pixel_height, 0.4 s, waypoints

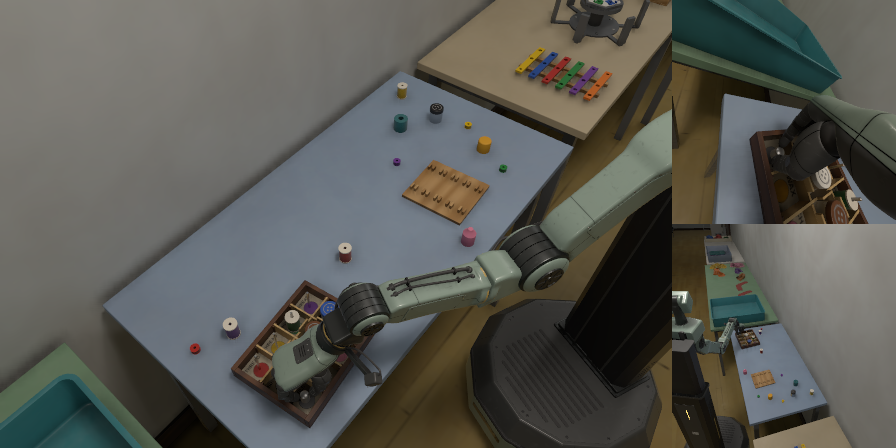R -97 984 397, 0 100 2, -97 0 -25, 8, tips 20 37 149, 21 75 150, 8 54 76, -14 52 68. Base. Camera 1025, -3 77 64, 100 4 0

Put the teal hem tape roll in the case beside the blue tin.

R305373078500500500525t499481500i498518500m500499511r500497510 B500500500
